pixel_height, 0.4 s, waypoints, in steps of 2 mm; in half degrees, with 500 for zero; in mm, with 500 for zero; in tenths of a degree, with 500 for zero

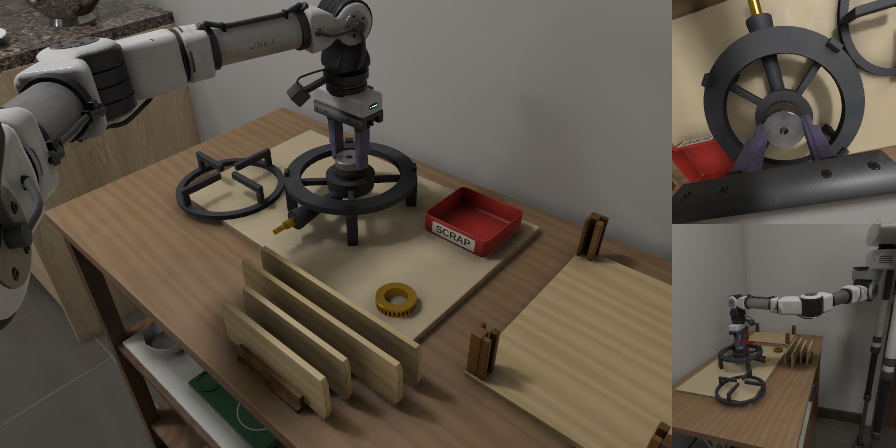R 0 456 815, 0 100 0, -69 0 72, 46. Base. Camera 1329, -3 59 81, 100 5 0

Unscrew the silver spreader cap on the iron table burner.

R349156437500397501490 B500500500
